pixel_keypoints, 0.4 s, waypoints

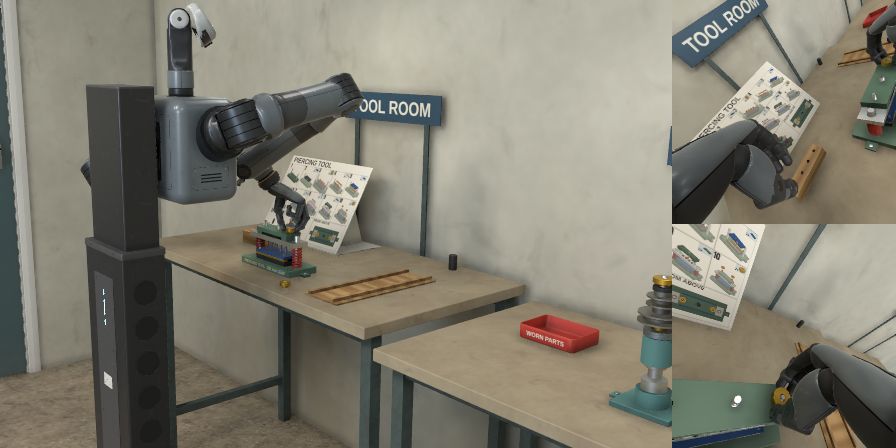R -130 7 2231, -2 98 21, 99 -1 11, 21, tips 17 28 124, 25 65 124, 6 65 125, -13 42 57. L -330 -137 2508, -1 98 20, -98 3 -21, 18, tips 17 -29 124, 25 -64 125, 6 -64 125, -13 -40 67. Base. Camera 1393, 1 -98 -20

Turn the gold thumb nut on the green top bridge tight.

R454440500446501503462503497t500498500i500502500m500502500r500499500 L396379500393435500402435499t500501500i500500500m500500500r500500500
